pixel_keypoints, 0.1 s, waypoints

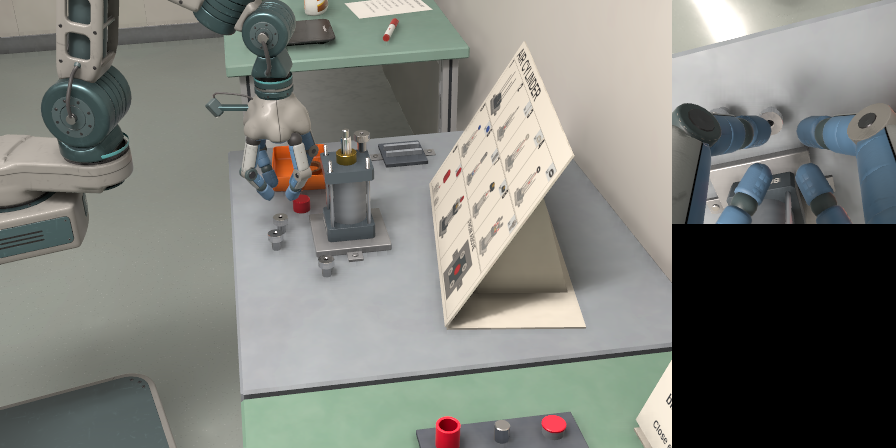R -88 -64 1469, 4 86 51, 78 -35 52, 34, tips 0 -27 157, 26 0 157, 0 26 157, -26 0 157. Base. Camera 767, -4 -86 -51

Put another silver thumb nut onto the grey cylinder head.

R437364503431472502453457502t500501500i499500500m500500500r501500500 B500500500
